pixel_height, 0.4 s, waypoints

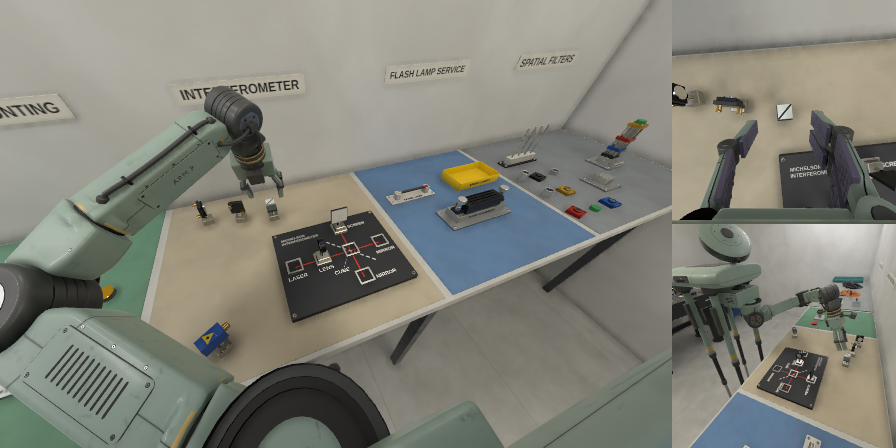R -193 363 496, -8 92 38, 97 -2 26, 66. Base. Camera 493, 0 70 71, 100 0 0

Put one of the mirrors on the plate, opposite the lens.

R228189119494507499500 B500500500
